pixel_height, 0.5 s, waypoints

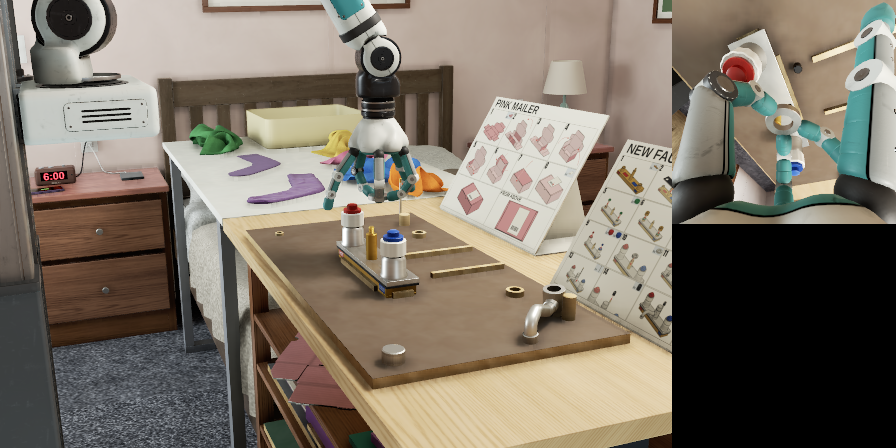R 70 318 1349, 0 100 0, 56 0 -83, 32, tips 0 -25 132, 100 -32 140, 13 19 133, -14 19 132, -90 -29 145. Base. Camera 457, -1 26 97, 100 2 0

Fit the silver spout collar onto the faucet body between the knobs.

R371221111500500500485t500504497i500500500m497496498r503495497l500500500 B500499500
